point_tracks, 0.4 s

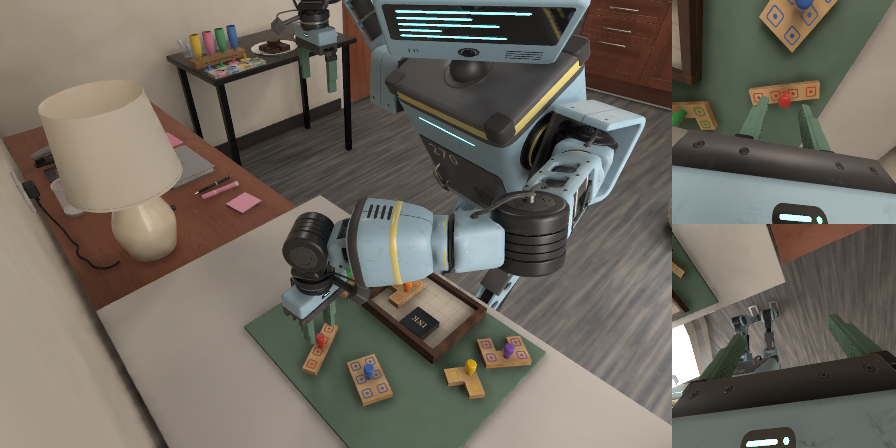R -42 -349 1039, 5 78 63, -54 -51 67, 110. L -30 189 786, 4 78 63, -66 49 -56, 40. Base. Camera 714, -5 -78 -63
0: (313.7, 25.5, 0.964)
1: (332.0, 86.4, 0.996)
2: (304.1, 71.2, 1.083)
10: (313.5, 281.1, 0.710)
11: (306.8, 337.3, 0.769)
12: (329.6, 316.5, 0.803)
base: (0.000, 0.000, 0.000)

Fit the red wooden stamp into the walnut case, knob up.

0: (313.6, 25.6, 0.964)
1: (331.9, 86.5, 0.996)
2: (304.1, 71.3, 1.083)
10: (313.9, 287.4, 0.721)
11: (307.2, 342.5, 0.779)
12: (329.6, 321.8, 0.813)
